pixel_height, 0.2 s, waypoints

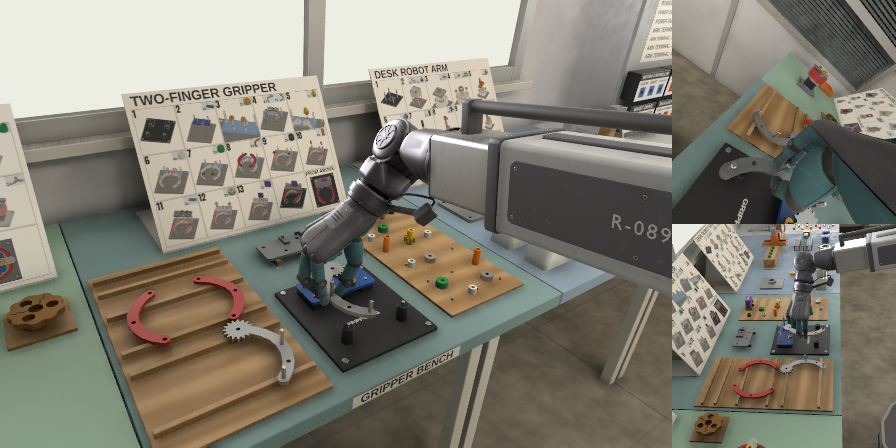R 12 441 603, 0 100 4, -90 2 -43, 11, tips 15 35 122, 24 61 122, 6 61 122, -8 29 64, -17 31 57. Base. Camera 510, 2 48 88, 100 -5 0

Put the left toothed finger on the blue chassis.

R329293065500500500489t501512496i499493498m499494497r500501499l500500501 B500500500
